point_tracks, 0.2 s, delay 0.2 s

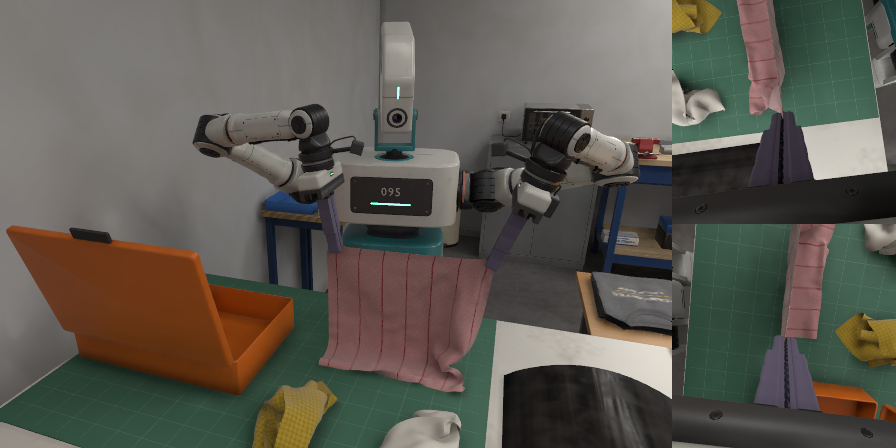R -1 46 1013, 20 94 27, -34 33 -88, 2. L 295 71 913, -32 85 43, 33 -33 89, 2. Base. Camera 629, -1 -94 -34
0: (322.8, 189.6, 0.980)
1: (336.3, 243.3, 1.022)
2: (332.7, 247.1, 1.003)
10: (523.6, 205.7, 0.862)
11: (493.0, 258.7, 0.923)
12: (492.5, 263.2, 0.904)
base: (0.000, 0.000, 0.000)

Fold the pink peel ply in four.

0: (329.8, 199.7, 1.017)
1: (341.3, 251.3, 1.060)
2: (338.2, 254.8, 1.042)
10: (520.7, 217.0, 0.901)
11: (492.4, 267.5, 0.962)
12: (491.9, 271.8, 0.944)
